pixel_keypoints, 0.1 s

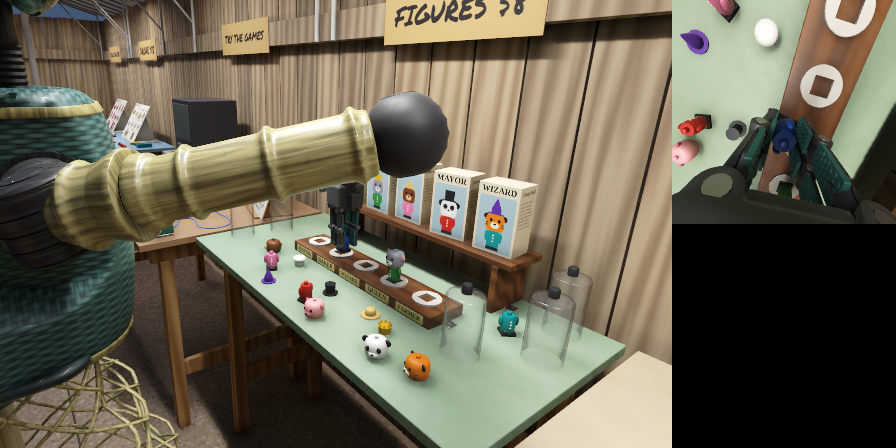R 21 37 1145, -3 95 31, 82 -16 55, 26. Base. Camera 505, 2 -95 -32

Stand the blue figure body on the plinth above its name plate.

R507449542501515543511510541 B500500500
